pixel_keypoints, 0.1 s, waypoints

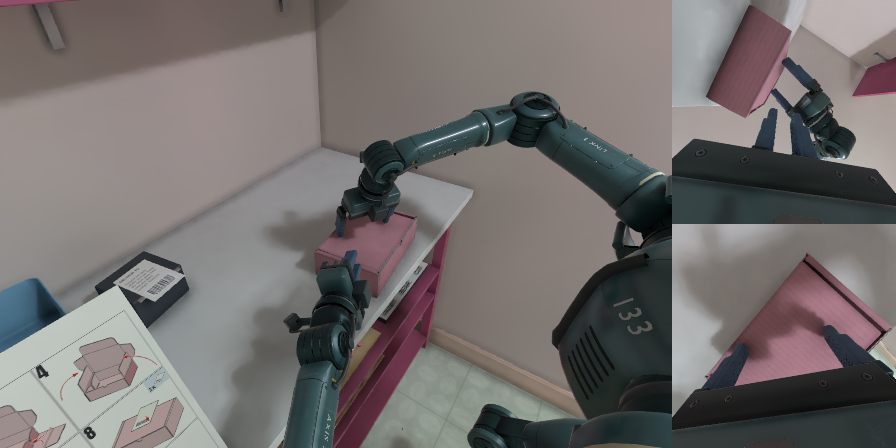R 61 0 840, -11 54 83, 91 -27 30, 106. L 31 72 682, 23 -48 85, -27 -87 -42, 20. Base. Camera 1359, -2 -81 -58

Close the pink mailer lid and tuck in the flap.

R543467506501517505551497514 L501620504513543503518569503 B500500500
